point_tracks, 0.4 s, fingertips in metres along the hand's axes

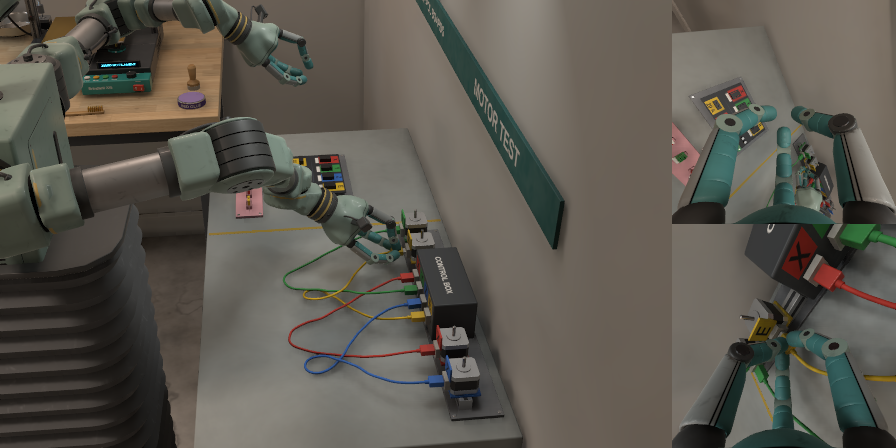R 105 43 1512, 80 46 39, -59 70 39, 4, tips 0 -3 144, 13 5 145, -13 5 145. L -71 -313 1694, 74 41 54, 61 -75 -26, 21, tips 0 18 147, 16 -9 147, -16 -9 146. Base. Camera 914, -1 -84 -55
0: (340.4, 216.2, 1.465)
1: (396.8, 241.9, 1.507)
2: (388.6, 251.0, 1.516)
3 thumb: (0.000, -0.003, 0.144)
4 index: (0.013, 0.005, 0.145)
5 middle: (-0.013, 0.005, 0.145)
10: (254.0, 39.6, 1.630)
11: (306.2, 62.5, 1.689)
12: (294.4, 78.4, 1.700)
13 thumb: (0.000, 0.018, 0.147)
14 index: (0.016, -0.009, 0.147)
15 middle: (-0.016, -0.009, 0.146)
base: (0.000, 0.000, 0.000)

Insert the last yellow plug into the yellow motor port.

0: (343.1, 215.2, 1.463)
1: (399.0, 241.5, 1.506)
2: (391.8, 249.4, 1.514)
3 thumb: (0.000, 0.001, 0.142)
4 index: (-0.013, -0.002, 0.129)
5 middle: (0.011, -0.002, 0.131)
10: (254.6, 39.8, 1.630)
11: (306.7, 62.6, 1.690)
12: (294.8, 78.6, 1.700)
13 thumb: (0.000, 0.019, 0.147)
15 middle: (-0.016, -0.009, 0.147)
